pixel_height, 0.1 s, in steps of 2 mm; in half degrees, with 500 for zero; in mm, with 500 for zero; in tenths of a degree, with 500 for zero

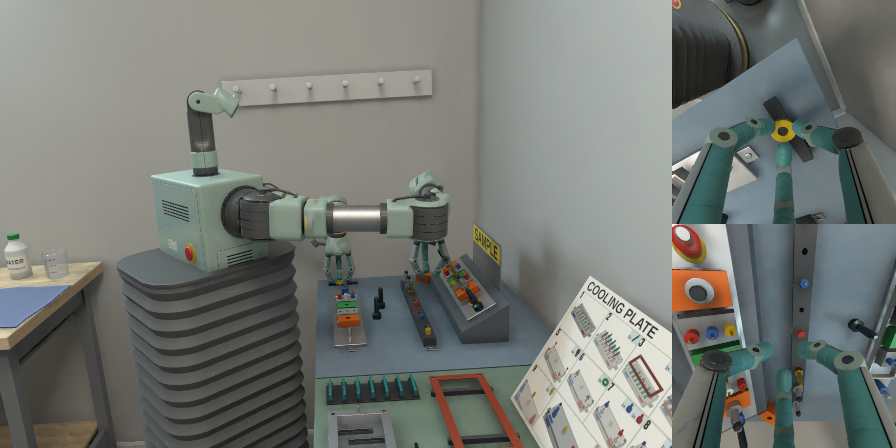R 230 516 1436, 0 100 0, -87 0 49, 30, tips 0 -23 147, 20 12 147, -20 12 147. L -22 628 1718, 0 100 0, -2 0 100, 23, tips 0 19 147, 17 -10 147, -17 -10 147. Base. Camera 1502, -1 25 97, 100 6 0

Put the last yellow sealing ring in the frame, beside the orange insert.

R427270493500500500501i500500500m501500500 L339277437500500500492t500495500i496502500m504502500 B500500500
